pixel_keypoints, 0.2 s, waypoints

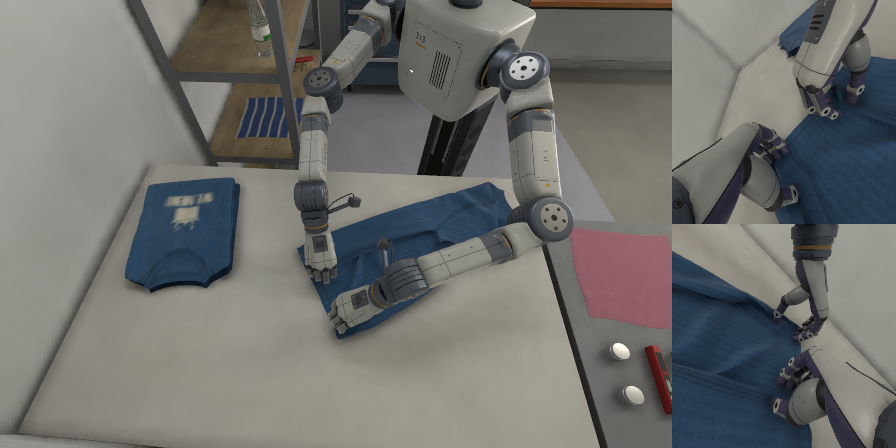R -20 122 901, 3 54 84, 17 83 -54, 17, tips 16 32 124, 21 63 125, 4 64 125, -13 58 122, -28 59 109. L 39 220 829, 2 54 84, 99 -15 7, 44, tips 15 -17 124, 21 -76 125, 4 -76 126, -12 -77 121, -28 -79 109. Base. Camera 1641, -2 -54 -84

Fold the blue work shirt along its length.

R489535504490556506493578501t499498500r500500500l500500500 L516604502528627502500635501t500500500i500500500m500500500r500500500l500500500 B500500500
